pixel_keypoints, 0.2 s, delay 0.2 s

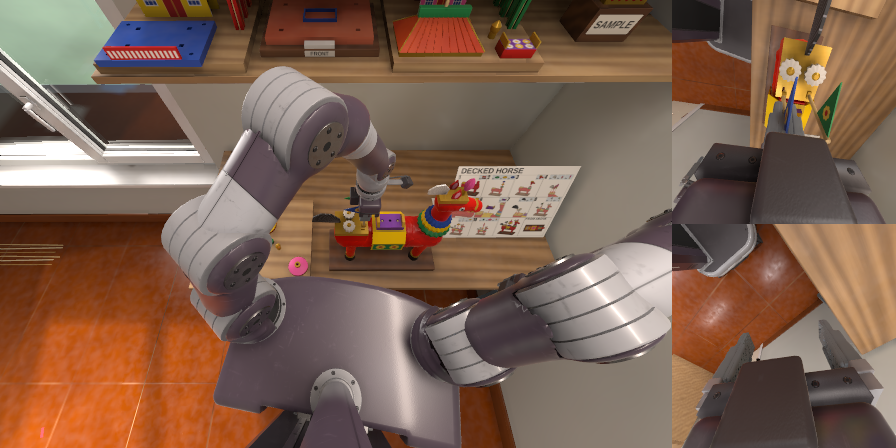R 464 221 730, 1 44 90, 51 -77 38, 94. L 81 -25 717, 1 45 89, 0 -89 45, 7. Base. Camera 962, 0 -46 -89

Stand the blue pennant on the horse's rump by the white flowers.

R689602500 L534449504528482500528490505 B500500500
